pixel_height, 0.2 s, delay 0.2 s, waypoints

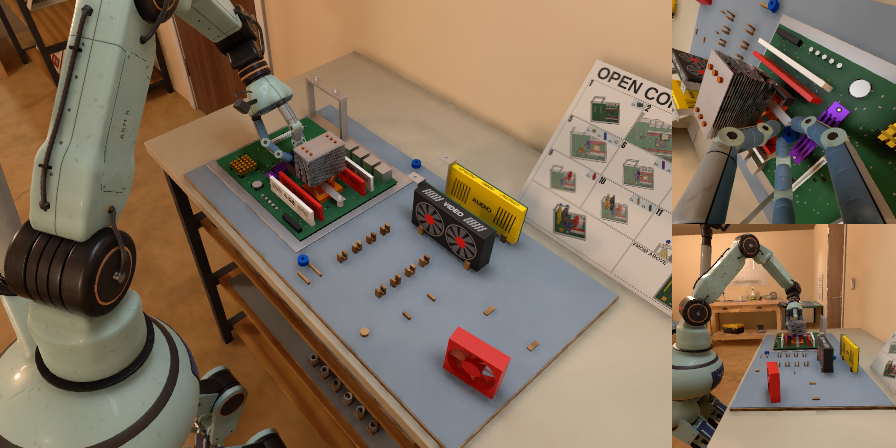R -105 644 840, 43 76 -49, -50 65 57, 16, tips 0 -13 147, 16 8 150, -15 7 150. Base. Camera 726, -3 71 70, 100 4 0

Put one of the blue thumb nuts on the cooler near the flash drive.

R298148082499505498486t500500500i496500499m505499499 B500500500
